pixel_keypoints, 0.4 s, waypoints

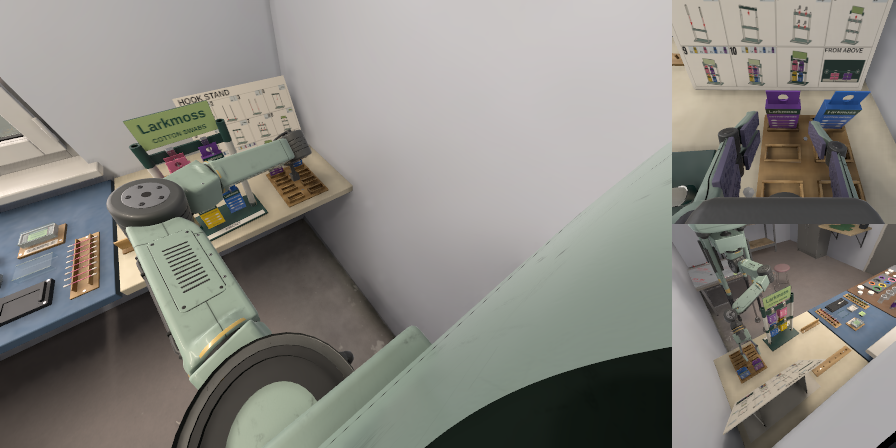R -213 -230 828, -42 -9 90, 83 -43 35, 63. Base. Camera 591, 0 -63 -77

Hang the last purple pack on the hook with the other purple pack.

R446401551430414548448404542 B500500500
